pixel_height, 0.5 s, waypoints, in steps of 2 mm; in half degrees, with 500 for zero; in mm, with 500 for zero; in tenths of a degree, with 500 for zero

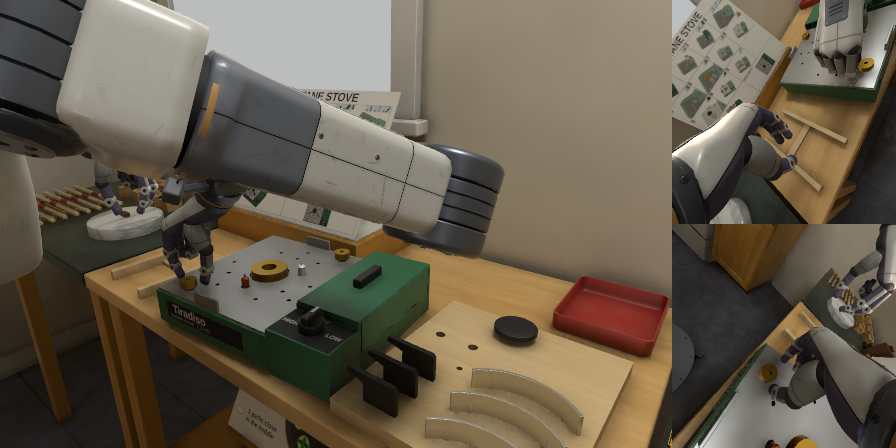R -241 324 681, 0 100 0, -87 0 48, 23, tips 15 19 124, 15 72 125, 6 43 74, -10 40 66, -21 39 60. L -389 254 826, 0 100 0, -96 0 -27, 24, tips 15 -27 124, 24 -67 126, 6 -67 125, -10 -41 66, -21 -39 59. Base. Camera 1186, -1 34 94, 100 3 0

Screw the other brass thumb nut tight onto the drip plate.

R188257444500476500499t500502500i500500499m500500500r500500500l500500500 L128205466500500500501t500500500i500500500m500500500r500500500l500500500 B500500500
